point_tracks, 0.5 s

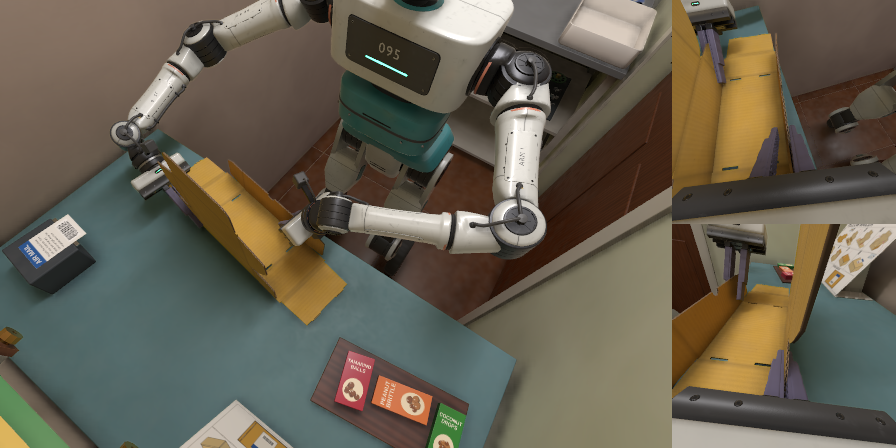R -342 -6 862, 59 78 21, -68 62 -39, 2. L -120 -5 853, -46 5 89, 68 -62 39, 19. Base. Camera 794, 6 -48 -88
0: (167.0, 182.4, 0.837)
1: (203.5, 217.8, 0.866)
2: (196.2, 223.3, 0.858)
10: (305.5, 218.3, 0.746)
11: (292.9, 216.2, 0.860)
12: (281.3, 226.0, 0.845)
base: (0.000, 0.000, 0.000)

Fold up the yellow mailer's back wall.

0: (166.9, 182.4, 0.837)
1: (203.0, 218.1, 0.866)
2: (196.3, 223.1, 0.859)
10: (305.2, 218.2, 0.747)
11: (301.6, 209.1, 0.873)
12: (272.1, 233.6, 0.834)
